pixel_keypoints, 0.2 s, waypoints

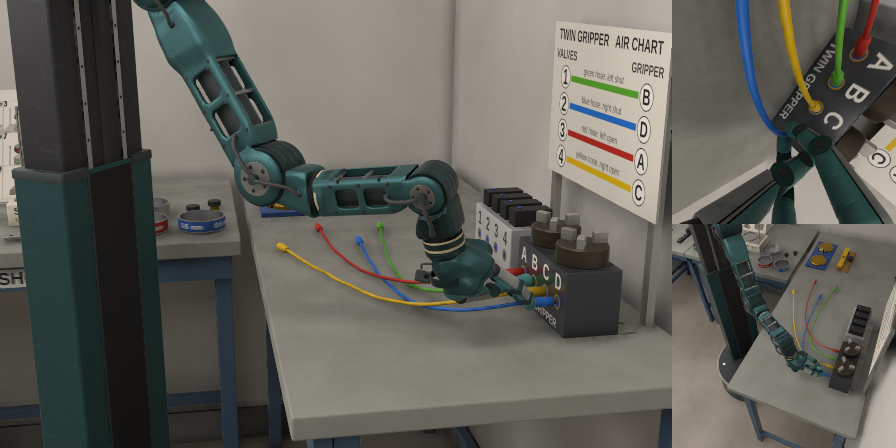R 278 118 1323, 79 47 40, 53 -85 -4, 20, tips 0 35 135, 9 5 158, -9 5 158. Base. Camera 526, -1 -96 -27

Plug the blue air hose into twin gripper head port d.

R627561501680625501689604501t500500500i488493494m512493494 B500500500
